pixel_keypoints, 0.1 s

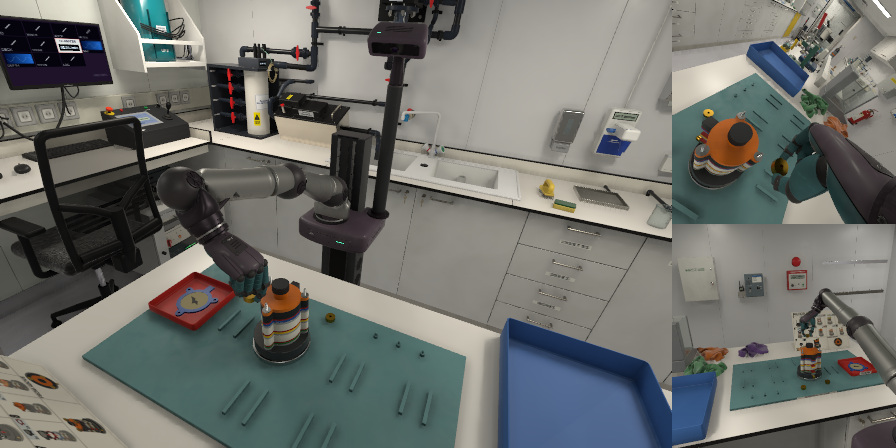R -172 139 649, -7 88 47, 94 22 -28, 10, tips 15 30 124, 15 65 125, 7 45 63, -10 43 56, -22 42 51. Base. Camera 661, 6 -88 -47

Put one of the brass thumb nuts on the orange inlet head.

R416520504416595500424598507t501514496i502486496m500500500r500500500l501499500 B500500500
